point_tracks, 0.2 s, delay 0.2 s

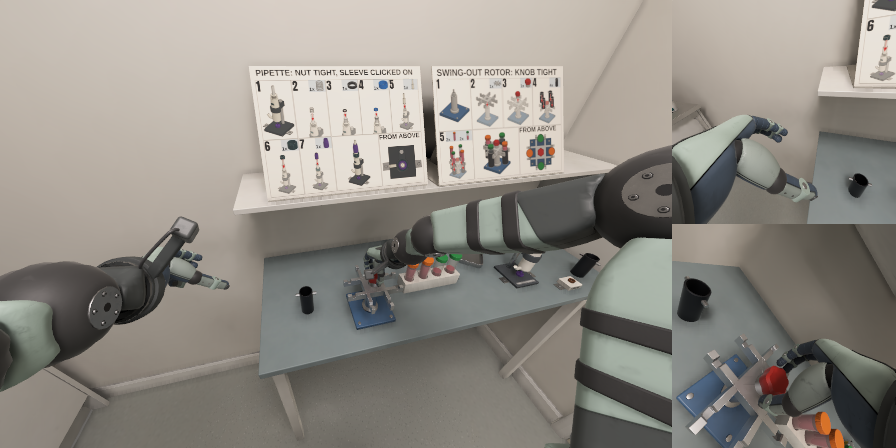R 103 138 607, 0 82 57, -30 -54 78, 43, tips 13 11 105, 20 67 105, 5 67 105, -9 34 55. L -207 76 358, 38 33 87, 81 33 -48, 72, tips 12 3 105, 20 -81 105, 5 -81 105, -8 -34 56. Base. Head -12 35. Camera 611, 0 -82 -58
0: (378.0, 239.2, 0.538)
1: (378.3, 282.5, 0.582)
2: (368.2, 265.8, 0.631)
3: (0.013, 0.011, 0.105)
4: (0.020, 0.067, 0.105)
5: (0.005, 0.067, 0.105)
6: (-0.009, 0.034, 0.055)
10: (112.8, 255.6, 0.254)
11: (221.8, 284.1, 0.336)
12: (191.0, 259.0, 0.380)
13: (0.012, 0.003, 0.105)
14: (0.020, -0.081, 0.105)
15: (0.005, -0.081, 0.105)
16: (-0.008, -0.034, 0.056)
base: (0.000, 0.000, 0.000)
head: (-0.209, 0.612)

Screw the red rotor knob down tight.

0: (378.3, 239.6, 0.538)
1: (384.1, 277.0, 0.598)
2: (363.3, 271.4, 0.614)
3: (0.013, 0.014, 0.105)
4: (0.020, 0.065, 0.105)
5: (0.005, 0.065, 0.105)
10: (113.1, 255.6, 0.254)
11: (222.1, 284.0, 0.336)
12: (191.2, 259.0, 0.380)
head: (-0.211, 0.614)
